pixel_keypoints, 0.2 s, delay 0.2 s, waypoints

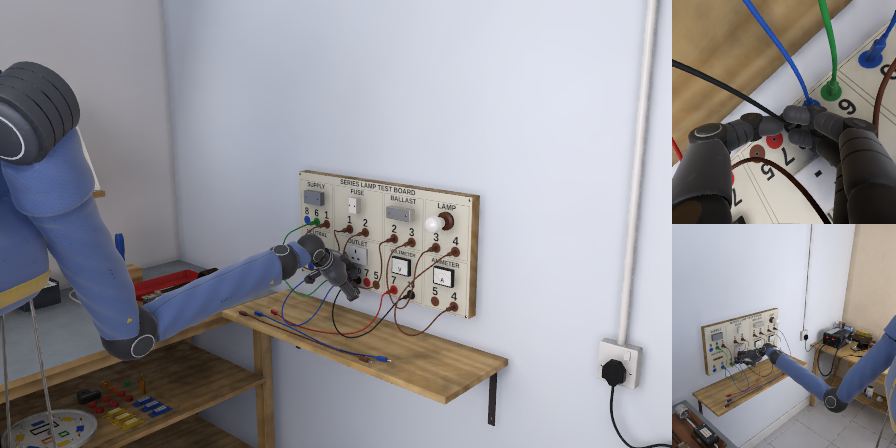R 50 172 2020, 44 41 80, -30 -77 56, 2, tips 0 -12 157, 15 8 159, -15 16 159. Base. Camera 1577, -1 -97 -24

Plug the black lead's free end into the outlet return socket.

R501562504519588505518583503t500504500i500498500m500500500 B500500500
